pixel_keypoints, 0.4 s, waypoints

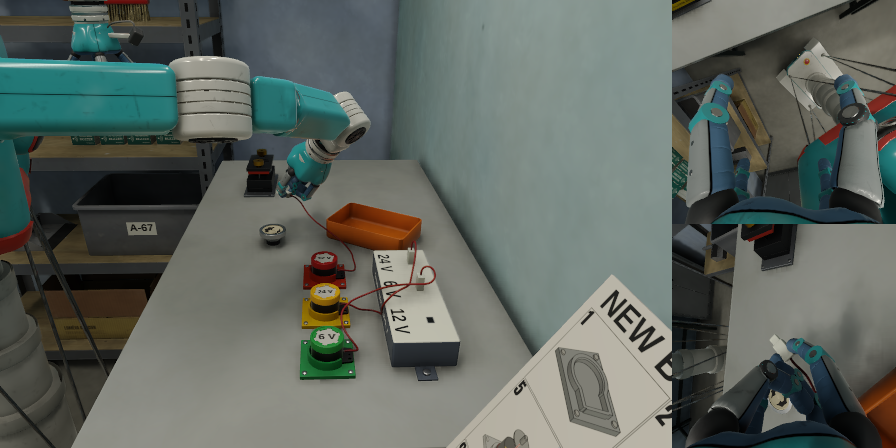R -94 -66 963, -50 51 70, 55 81 -20, 0, tips 0 24 80, 13 0 127, 0 -5 96, -10 0 125. L -432 -242 912, -1 90 44, 49 39 -78, 126, tips 0 73 123, 73 0 123, 0 -73 123, -73 0 123. Base. Camera 441, 1 -90 -44

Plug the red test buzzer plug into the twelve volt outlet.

R493360426465426435475439432t500500506i490501496m500494491r509500496 L257204500276318500266297500 B500500500
